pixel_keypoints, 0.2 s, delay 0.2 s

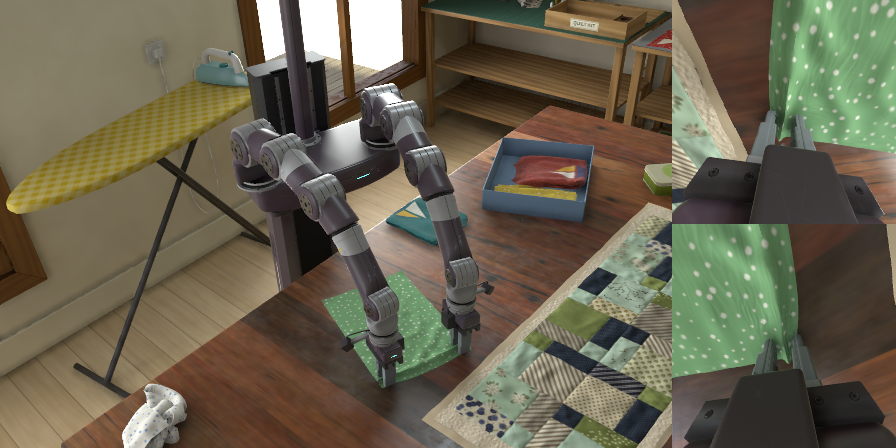R 119 362 1588, 9 83 55, 41 47 -78, 24. L 308 297 1654, 8 83 55, -41 -48 78, 23. Base. Camera 1214, -9 -82 -56

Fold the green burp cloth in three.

R545669504544717502551732506 L622622504617670502625683506 B500500500
